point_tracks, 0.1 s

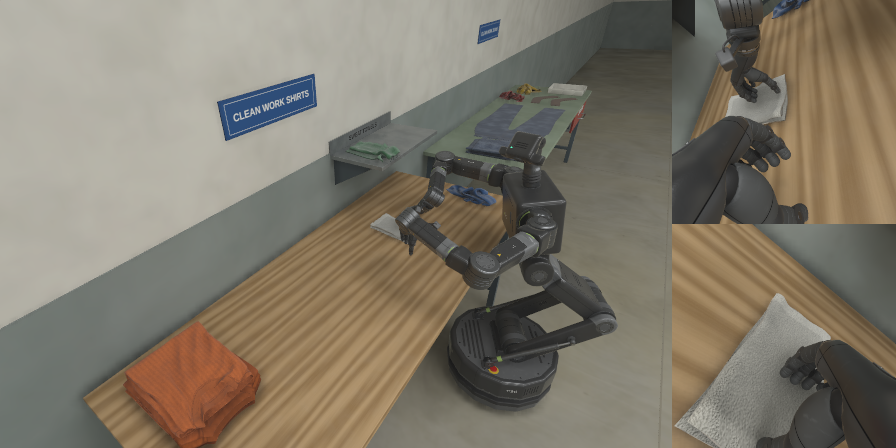R 361 18 1837, 5 85 53, -73 -33 60, 68, tips 15 5 125, 21 88 125, 4 88 125, -13 89 121, -27 89 109. L 311 96 1545, 5 85 53, -26 53 -81, 50, tips 15 -14 125, 21 -79 126, 4 -80 126, -12 -80 122, -27 -82 110. Base. Camera 1045, -5 -85 -53
0: (410.5, 205.3, 1.774)
1: (416.8, 229.9, 1.811)
2: (401.5, 223.8, 1.864)
3: (0.015, 0.005, 0.125)
4: (0.021, 0.088, 0.125)
5: (0.004, 0.088, 0.125)
6: (-0.013, 0.089, 0.121)
7: (-0.027, 0.089, 0.109)
10: (412.6, 221.5, 1.481)
11: (410.0, 251.4, 1.516)
12: (411.6, 241.5, 1.573)
13: (0.015, -0.014, 0.125)
14: (0.021, -0.079, 0.126)
15: (0.004, -0.080, 0.126)
16: (-0.012, -0.080, 0.122)
17: (-0.027, -0.082, 0.110)
base: (0.000, 0.000, 0.000)

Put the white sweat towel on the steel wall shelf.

0: (410.2, 207.4, 1.782)
1: (416.5, 231.8, 1.819)
2: (401.2, 225.7, 1.872)
5: (0.004, 0.089, 0.125)
7: (-0.027, 0.091, 0.108)
15: (0.004, -0.080, 0.125)
16: (-0.013, -0.079, 0.122)
